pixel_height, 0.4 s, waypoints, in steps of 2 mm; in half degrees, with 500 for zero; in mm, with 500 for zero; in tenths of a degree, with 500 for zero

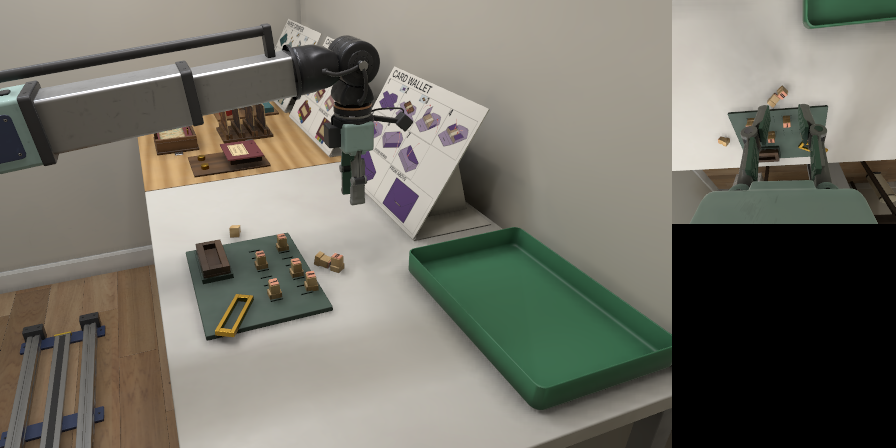R 24 404 873, 0 100 0, 30 0 -95, 36. Base. Camera 1367, -1 47 88, 100 2 0

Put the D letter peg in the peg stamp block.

R337230443500587500500
